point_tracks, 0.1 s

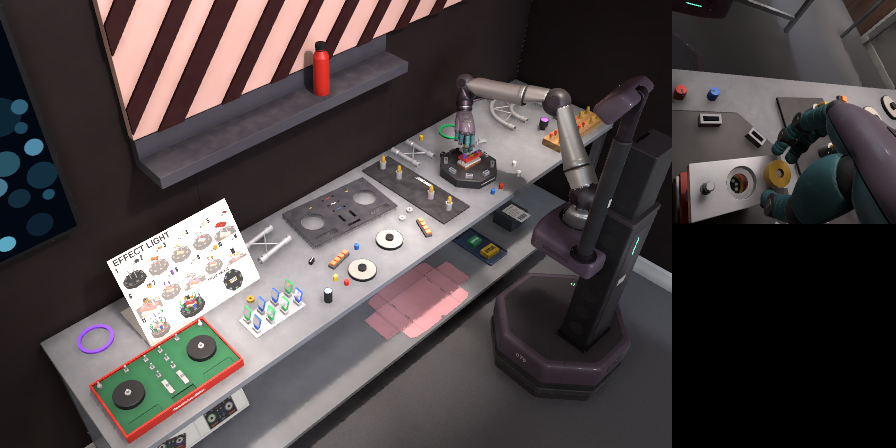R 508 -304 2502, 0 74 67, 1 67 -74, 34, tips 15 23 125, 24 71 125, 6 72 125, -10 40 66, -21 39 59. Base. Camera 1588, -1 -75 -67
0: (469.4, 118.8, 2.422)
1: (464.0, 141.1, 2.522)
2: (466.2, 149.0, 2.482)
3: (0.015, 0.023, 0.125)
4: (0.024, 0.071, 0.125)
5: (0.006, 0.072, 0.125)
6: (-0.010, 0.040, 0.066)
7: (-0.021, 0.039, 0.059)
base: (0.000, 0.000, 0.000)

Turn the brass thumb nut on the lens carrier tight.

0: (469.4, 118.9, 2.422)
1: (464.1, 141.2, 2.522)
2: (466.5, 149.1, 2.482)
5: (0.006, 0.071, 0.125)
7: (-0.021, 0.040, 0.059)
